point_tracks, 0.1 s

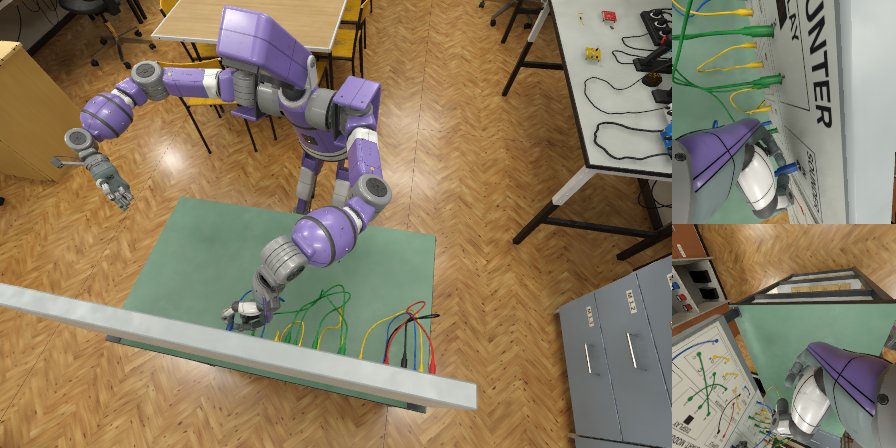R -635 -59 926, 63 58 -52, 12 58 80, 10, tips 18 29 107, 18 65 108, 6 44 74, -10 40 66. L -232 218 683, -90 42 11, -35 -56 -75, 5, tips 15 -32 107, 18 -58 109, 7 -46 62, -11 -43 55. Base. Camera 1018, -4 -49 -87
0: (107.1, 181.6, 0.988)
1: (114.0, 199.5, 0.913)
2: (120.9, 206.0, 0.938)
3: (0.018, 0.029, 0.107)
4: (0.018, 0.065, 0.108)
5: (0.006, 0.044, 0.074)
6: (-0.010, 0.040, 0.066)
10: (276.5, 302.2, 0.670)
11: (223.9, 322.2, 0.673)
12: (230.9, 326.0, 0.692)
13: (0.015, -0.032, 0.107)
14: (0.018, -0.058, 0.109)
15: (0.007, -0.046, 0.062)
16: (-0.011, -0.043, 0.055)
base: (0.000, 0.000, 0.000)

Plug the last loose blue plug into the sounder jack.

0: (107.1, 181.6, 0.987)
1: (113.9, 199.4, 0.913)
2: (120.8, 206.0, 0.937)
4: (0.017, 0.064, 0.108)
6: (-0.010, 0.040, 0.065)
10: (277.5, 298.4, 0.674)
11: (224.6, 318.0, 0.676)
12: (232.8, 322.5, 0.698)
13: (0.016, -0.030, 0.107)
14: (0.017, -0.064, 0.108)
15: (0.007, -0.044, 0.068)
16: (-0.011, -0.042, 0.060)
